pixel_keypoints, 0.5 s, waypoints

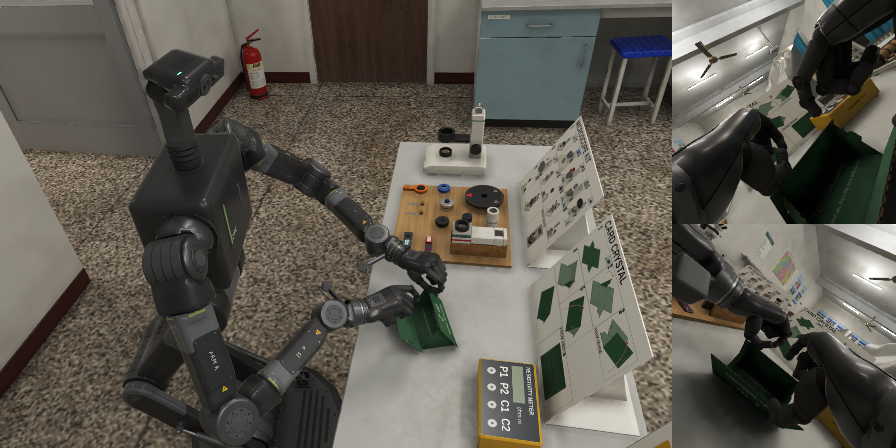R 172 215 1343, 63 44 64, 69 -70 -19, 41, tips 15 8 117, 15 85 118, 6 43 74, -10 40 66, -21 39 60. L 265 179 1382, 59 81 4, -45 29 84, 0, tips 17 -43 104, 19 -54 107, 7 -43 68, -10 -41 61, -22 -40 55. Base. Camera 1119, -9 -77 -63

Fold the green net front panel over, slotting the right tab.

R562607486584635489598610490t500500500m500500500l500500500 L575549502599606501604604501t500504501i500502499m500500500r500500501l500500500 B500500500
